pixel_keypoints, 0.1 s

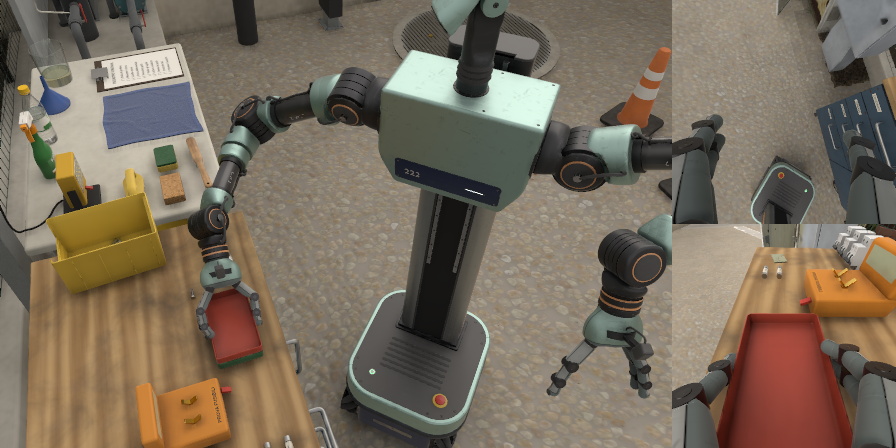R -229 223 1219, 25 96 -11, -94 21 -28, 91, tips 0 -57 146, 12 48 146, -12 54 147. L 432 268 913, -4 93 37, -100 0 -9, 126, tips 0 75 145, 12 -74 147, -12 -74 147. Camera 1948, -1 -68 -74

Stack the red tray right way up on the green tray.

R384570500417641499374657502t500515501i500493500m500484500 L775647500717742500800739500
